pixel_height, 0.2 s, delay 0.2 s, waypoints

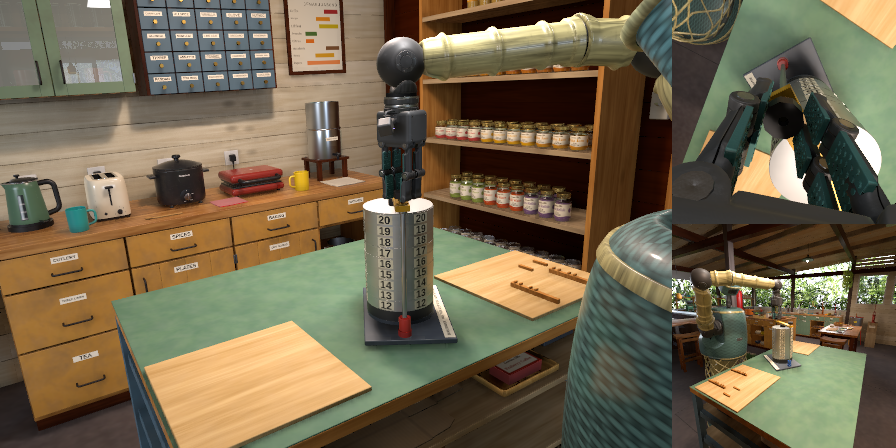R 115 202 934, -1 100 0, -68 -1 73, 31. Camera 529, -2 27 96, 100 6 0

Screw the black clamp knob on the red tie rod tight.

R402188327500598499489
